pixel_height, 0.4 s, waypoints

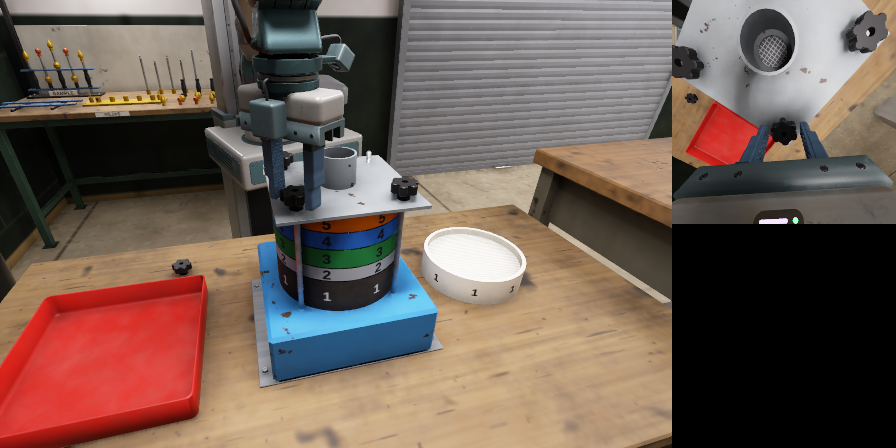R -49 185 398, 0 100 0, 83 0 -55, 45. Base. Camera 461, 0 50 87, 100 -1 0

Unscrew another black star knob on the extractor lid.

R294194274499598500500
